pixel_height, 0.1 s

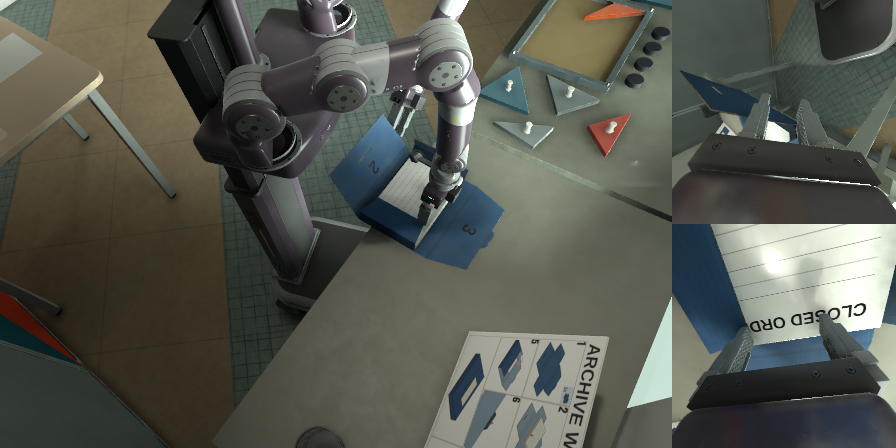R 146 992 595, -9 100 4, 60 2 80, 93. L 62 976 842, -43 69 -58, 58 70 41, 39. Base. Camera 1029, -9 87 49, 99 11 0

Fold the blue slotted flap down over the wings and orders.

R433206033500501500501 L399130062496503499509 B500500500
